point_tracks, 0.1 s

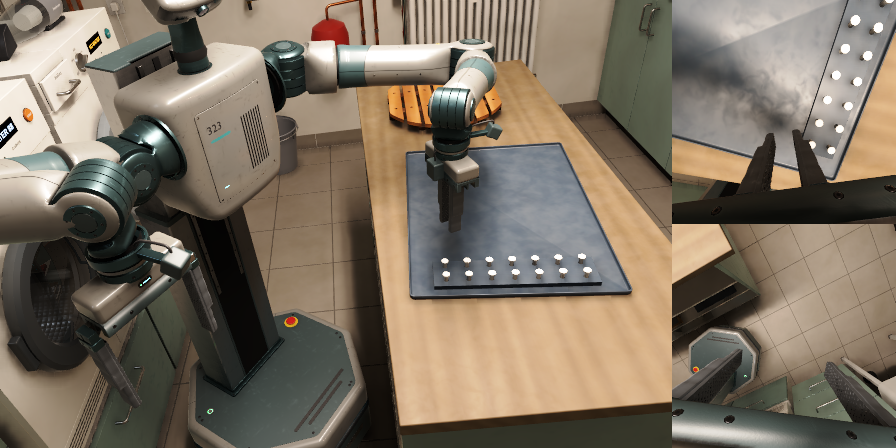R -221 179 719, 12 79 61, -56 56 -62, 128. L 239 -7 1122, 12 78 61, 34 55 -76, 28. Base. Camera 791, -12 -79 -60
0: (140.0, 292.9, 0.646)
1: (209.1, 319.3, 0.765)
2: (126.6, 398.1, 0.674)
10: (449.8, 171.7, 1.048)
11: (454.9, 226.1, 1.104)
12: (443.6, 213.7, 1.140)
base: (0.000, 0.000, 0.000)

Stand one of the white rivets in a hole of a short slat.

0: (139.7, 293.2, 0.646)
1: (208.9, 319.5, 0.765)
2: (126.4, 398.4, 0.674)
10: (444.3, 195.9, 1.021)
11: (450.0, 250.9, 1.075)
12: (439.0, 237.4, 1.112)
